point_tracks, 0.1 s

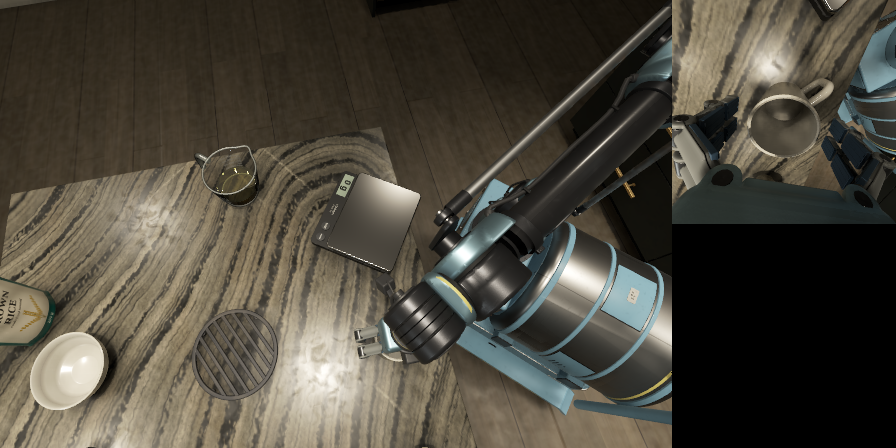R 116 219 694, 2 37 93, 98 -18 5, 120. Camera 811, -2 -37 -93
0: (405.8, 331.0, 0.583)
1: (360.0, 344.2, 0.690)
2: (430.9, 330.1, 0.698)

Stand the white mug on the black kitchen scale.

0: (404.3, 331.9, 0.598)
1: (359.7, 344.7, 0.706)
2: (429.2, 330.9, 0.713)
